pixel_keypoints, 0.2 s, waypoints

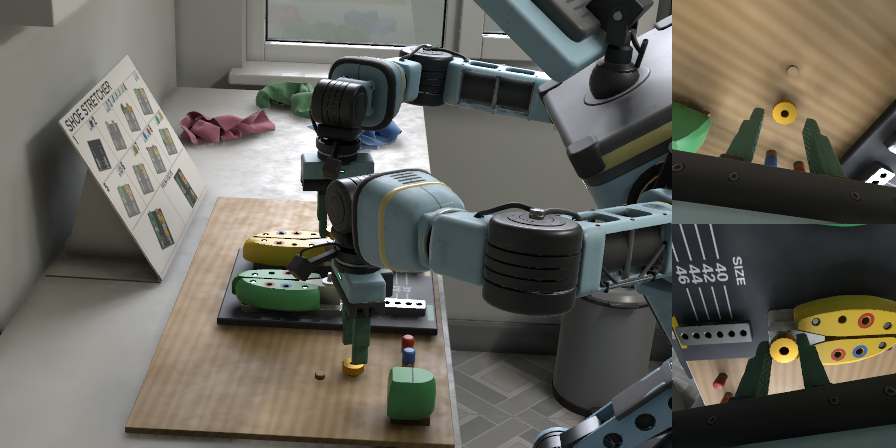R -2 7 1678, -3 92 39, -99 2 -13, 28. L 26 164 1405, -3 92 40, -22 -39 89, 44. Base. Camera 757, 3 -92 -39

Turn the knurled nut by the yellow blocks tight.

R501401500503508495493502507 L521560500 B501500500
